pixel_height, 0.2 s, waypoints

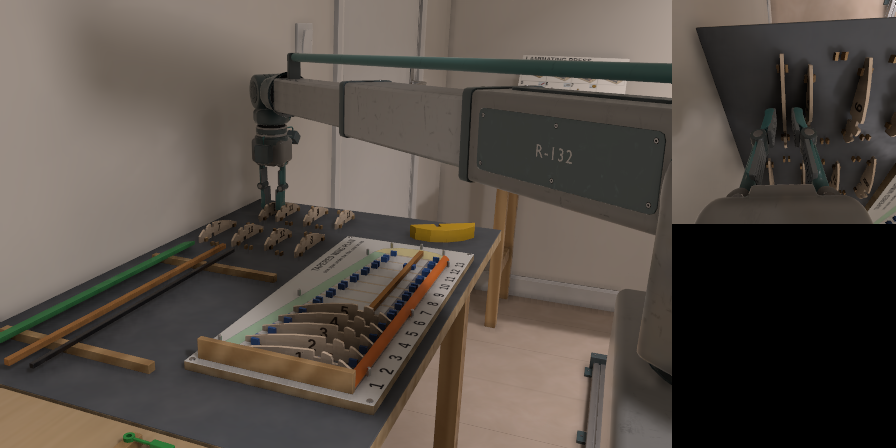R -125 370 1368, 1 100 3, 92 0 -38, 20. Camera 397, 1 29 96, 100 -2 0

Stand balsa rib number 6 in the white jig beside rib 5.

R272200028500500500480
